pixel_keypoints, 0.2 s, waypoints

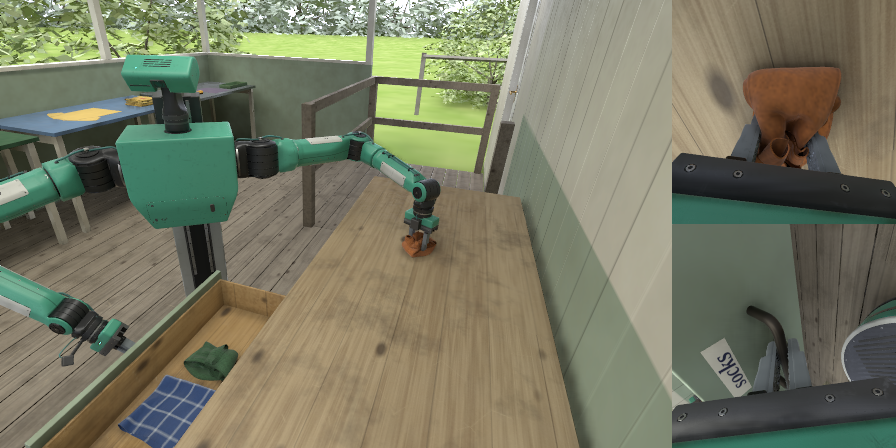R -531 358 1019, 75 58 31, -65 55 53, 10. L 291 73 1328, -3 88 47, 72 35 -60, 43. Base. Camera 1493, 3 -88 -47

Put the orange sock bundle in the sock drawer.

R265661498308691501305695496 L585484500585532505575525496 B500500500
